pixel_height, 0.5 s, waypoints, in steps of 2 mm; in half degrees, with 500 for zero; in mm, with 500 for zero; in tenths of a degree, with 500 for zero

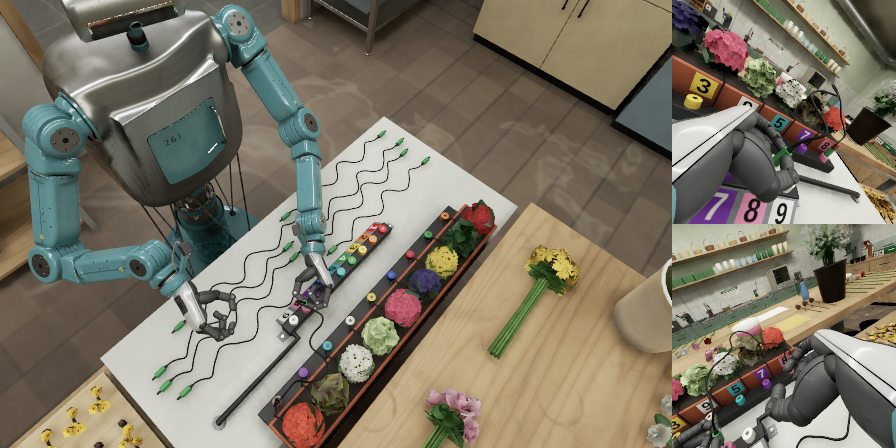R -166 917 284, 87 50 5, 5 0 -100, 12, tips 18 28 106, 18 65 107, 7 44 74. L -27 1013 342, -52 23 -82, -85 -3 53, 1, tips 18 -35 105, 18 -58 107, 6 -44 63. Base. Camera 1945, 5 87 50, 100 -5 0

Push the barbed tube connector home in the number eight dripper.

R236316514500500500501t500500500i500500500m500500500 L302307462499499500499t502487492i503514492m500500500
